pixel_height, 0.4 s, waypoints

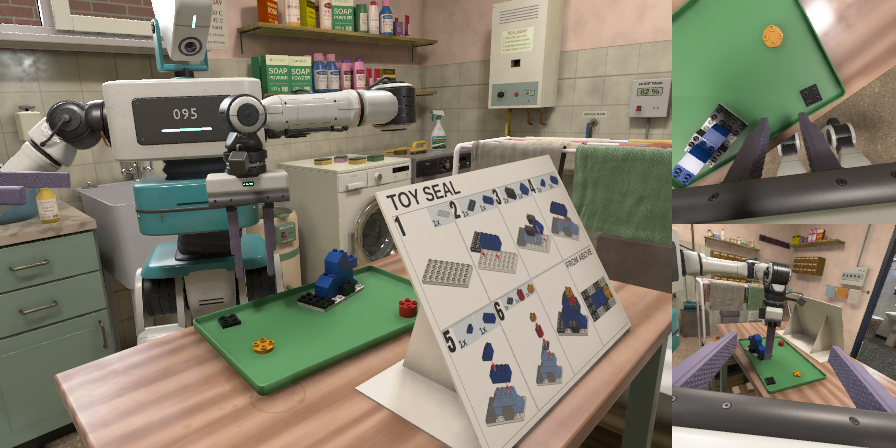R -442 101 667, 99 7 13, 13 0 -99, 128. L -149 267 740, 0 100 1, -98 0 -22, 41. Base. Camera 358, -1 25 97, 100 4 0

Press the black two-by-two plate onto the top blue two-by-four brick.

R039186257 L227298049499467500500 B500500500
